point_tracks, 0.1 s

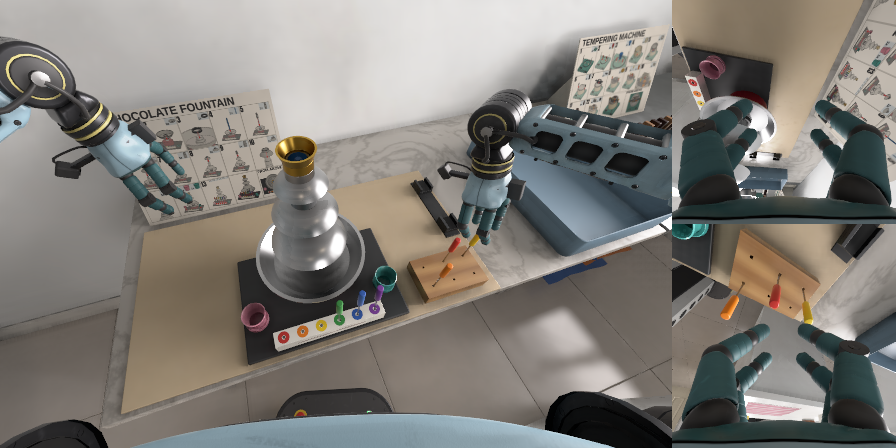R 289 8 538, 22 74 64, 67 -59 44, 28, tips 18 -22 131, 19 22 131, -19 22 131, -19 -22 131. L -299 -66 493, 23 47 85, -46 -72 52, 65, tips 18 40 131, 19 -41 131, -19 -40 131, -19 40 131. Base. Head -3 54. Camera 639, 0 -59 -81
0: (488.3, 176.2, 0.461)
1: (474.7, 234.6, 0.527)
2: (485.2, 220.2, 0.549)
3: (0.018, -0.022, 0.131)
4: (0.019, 0.022, 0.131)
5: (-0.019, 0.022, 0.131)
6: (-0.019, -0.022, 0.131)
10: (109.8, 138.2, 0.391)
11: (168.3, 172.4, 0.515)
12: (175.0, 202.4, 0.471)
13: (0.018, 0.040, 0.131)
14: (0.019, -0.041, 0.131)
15: (-0.019, -0.040, 0.131)
16: (-0.019, 0.040, 0.131)
base: (0.000, 0.000, 0.000)
head: (-0.047, 0.941)

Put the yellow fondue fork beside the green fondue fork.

0: (495.5, 180.0, 0.478)
1: (486.0, 234.2, 0.547)
2: (490.4, 217.6, 0.572)
10: (109.7, 138.1, 0.391)
11: (168.2, 172.5, 0.515)
12: (174.9, 202.4, 0.471)
head: (-0.049, 0.941)
